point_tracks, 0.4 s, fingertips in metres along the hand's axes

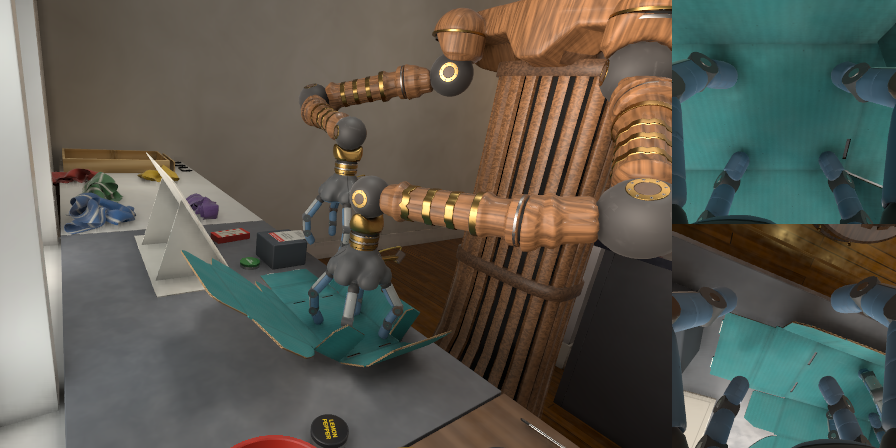R 4 40 1047, -11 95 29, 20 31 -93, 120, tips 0 -70 179, 70 0 179, 0 70 179, -70 0 179. L 32 215 830, -12 95 29, 97 18 -16, 120, tips 0 70 179, 70 0 179, 0 -70 179, -69 1 179. Base. Camera 1323, 11 -95 -29
0: (341.5, 195.0, 1.011)
1: (331.4, 229.4, 1.112)
2: (341.8, 247.3, 0.981)
3 thumb: (0.000, -0.070, 0.179)
4 index: (0.070, 0.000, 0.179)
5 middle: (0.000, 0.070, 0.179)
6 ring: (-0.070, 0.000, 0.179)
10: (357.8, 271.9, 0.795)
11: (382.3, 329.8, 0.819)
12: (318.5, 315.7, 0.841)
13 thumb: (0.000, 0.070, 0.179)
14 index: (0.070, 0.000, 0.179)
15 middle: (0.000, -0.070, 0.179)
16 ring: (-0.069, 0.001, 0.179)
base: (0.000, 0.000, 0.000)

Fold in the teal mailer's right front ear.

0: (341.4, 195.1, 1.010)
1: (331.9, 230.5, 1.102)
2: (341.0, 246.3, 0.988)
3 thumb: (0.000, -0.053, 0.179)
4 index: (0.083, 0.000, 0.179)
5 middle: (0.000, 0.058, 0.179)
6 ring: (-0.082, 0.000, 0.179)
10: (357.1, 276.8, 0.798)
11: (382.5, 334.3, 0.821)
12: (317.9, 320.2, 0.845)
14 index: (0.071, -0.001, 0.180)
15 middle: (0.000, -0.072, 0.180)
16 ring: (-0.071, -0.002, 0.180)
